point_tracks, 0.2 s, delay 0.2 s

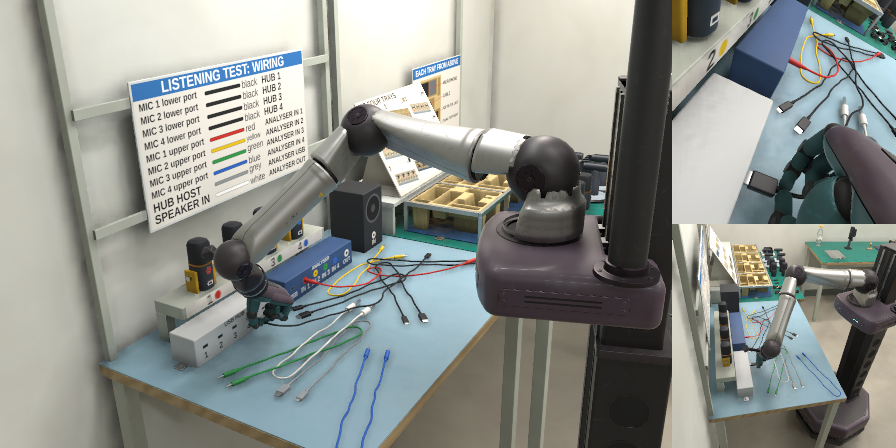R -152 217 1431, -12 90 43, 64 -26 72, 0, tips 18 38 106, 19 52 107, 6 45 63, -10 42 56, -22 42 50. Base. Camera 729, -4 -93 -35
0: (267.7, 276.8, 1.380)
1: (259.9, 327.2, 1.424)
2: (266.7, 323.7, 1.438)
3: (0.018, 0.038, 0.106)
4: (0.019, 0.052, 0.107)
5: (0.006, 0.045, 0.063)
6: (-0.010, 0.042, 0.056)
7: (-0.022, 0.042, 0.050)
base: (0.000, 0.000, 0.000)

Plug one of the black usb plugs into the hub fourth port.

0: (265.8, 275.3, 1.386)
1: (258.0, 326.2, 1.428)
2: (264.1, 322.4, 1.444)
3: (0.020, 0.055, 0.096)
4: (0.022, 0.037, 0.096)
6: (-0.011, 0.042, 0.056)
7: (-0.021, 0.041, 0.051)
